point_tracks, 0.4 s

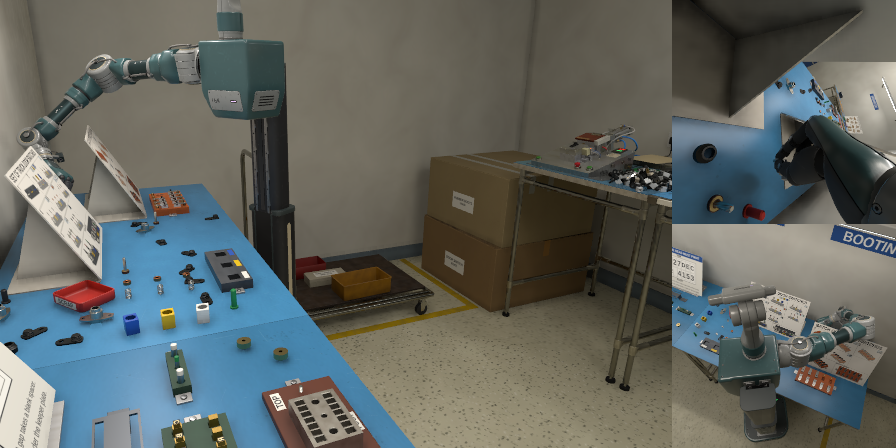R -861 -61 1565, -5 99 -10, 98 3 -20, 0, tips 15 40 124, 18 51 125, 7 44 68, -10 40 61, -21 40 55. Base. Camera 1389, 1 -95 -30
0: (61.3, 165.4, 1.577)
1: (54.2, 203.3, 1.567)
2: (59.8, 203.5, 1.563)
3: (0.015, 0.040, 0.124)
4: (0.018, 0.051, 0.125)
5: (0.007, 0.044, 0.068)
6: (-0.010, 0.040, 0.061)
7: (-0.021, 0.040, 0.055)
base: (0.000, 0.000, 0.000)

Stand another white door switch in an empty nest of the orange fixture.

0: (60.0, 155.4, 1.582)
1: (48.0, 190.0, 1.537)
2: (53.9, 189.6, 1.533)
3: (0.017, 0.053, 0.119)
4: (0.020, 0.038, 0.119)
5: (0.007, 0.044, 0.065)
6: (-0.010, 0.041, 0.057)
7: (-0.021, 0.041, 0.053)
